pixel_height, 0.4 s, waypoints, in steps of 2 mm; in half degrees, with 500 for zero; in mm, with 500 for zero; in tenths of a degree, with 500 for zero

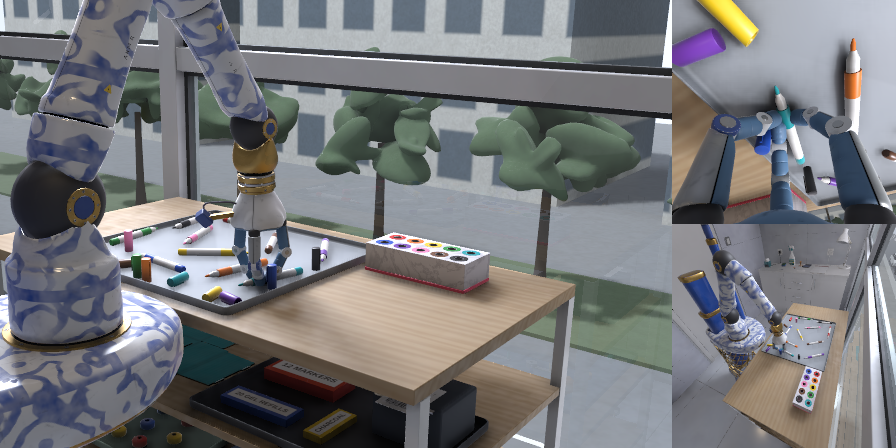R -114 425 1262, 4 100 5, 9 -6 99, 7, tips 0 -12 143, 12 9 145, -8 -3 142. Base. Camera 1222, 1 25 97, 100 -2 0

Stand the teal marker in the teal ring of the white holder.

R270253418499498498498t500513493i476482482m522498487
